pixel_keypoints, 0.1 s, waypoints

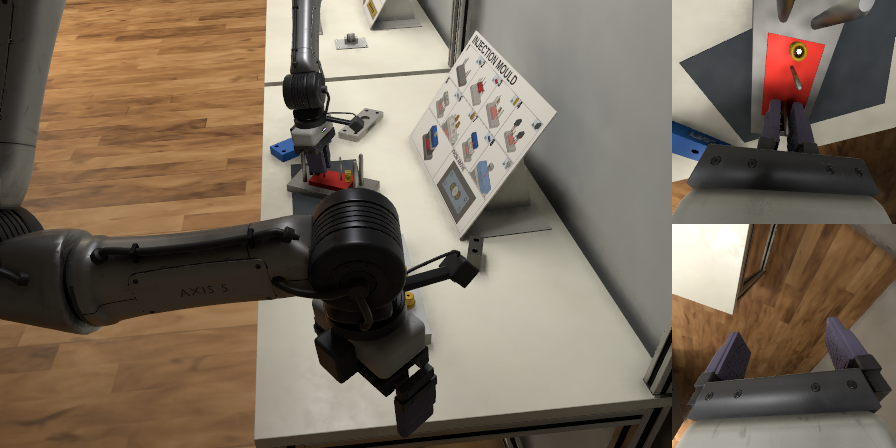R 39 152 558, 13 76 63, 63 43 -65, 94. L -35 -132 1278, 17 81 56, -43 57 -70, 13. Base. Camera 738, -4 -79 -61

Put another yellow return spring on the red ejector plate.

R526607499 L473337501481415504486408497 B500500499
